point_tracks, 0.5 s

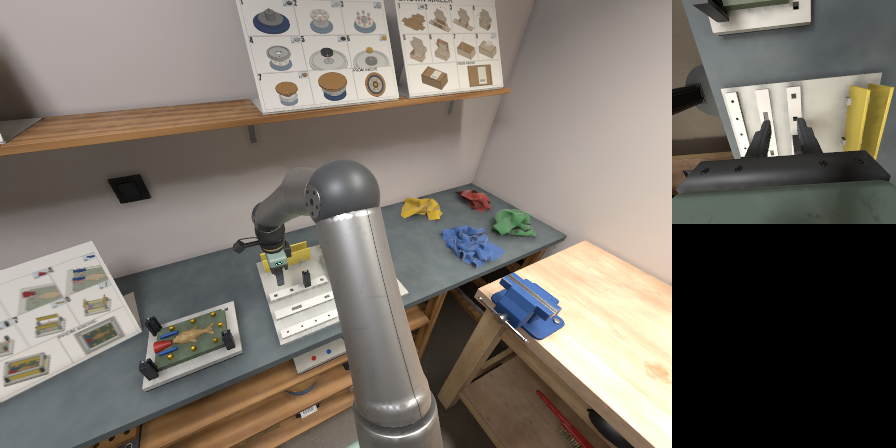R -174 159 801, 0 80 60, -41 -55 73, 36. Base. Camera 1604, 0 -80 -60
0: (272.2, 245.6, 0.729)
1: (280.0, 282.0, 0.780)
2: (275.4, 269.1, 0.822)
base: (0.000, 0.000, 0.000)

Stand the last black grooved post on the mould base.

0: (300.9, 234.1, 0.780)
1: (306.6, 268.8, 0.831)
2: (301.0, 257.3, 0.872)
